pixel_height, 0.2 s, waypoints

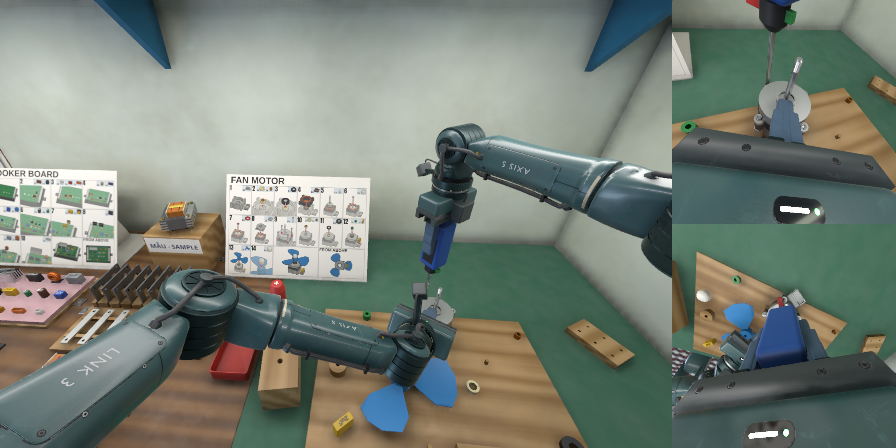R 211 349 474, 1 100 0, 84 -1 54, 42. L 205 489 408, 49 44 76, 84 1 -54, 0. Base. Camera 586, 0 54 84, 100 0 0

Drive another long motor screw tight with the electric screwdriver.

R437241240499497501490 L426321072494500504500 B500500500
